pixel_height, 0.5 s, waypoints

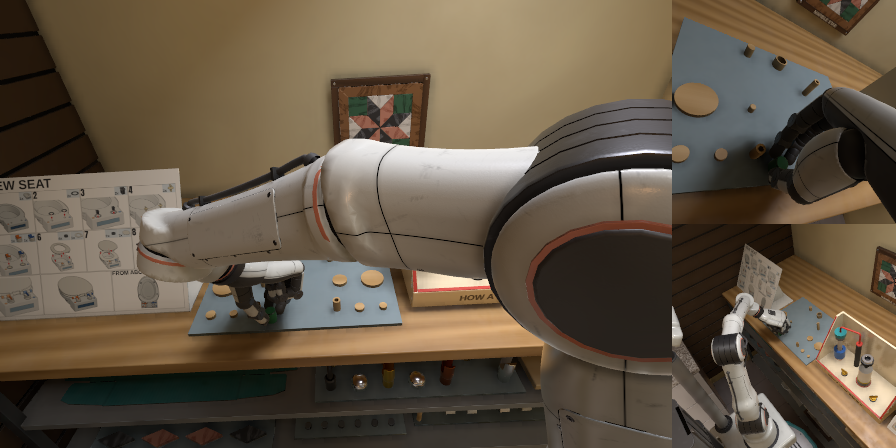R -159 491 459, 0 100 0, 49 0 87, 12, tips 21 51 176, 34 83 178, 9 86 178, -14 58 83, -30 58 75. Base. Camera 531, -3 54 84, 100 5 0

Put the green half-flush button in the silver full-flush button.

R294286094500492500488t501510497i499495499m500496498r499503497l500501498 B500500500
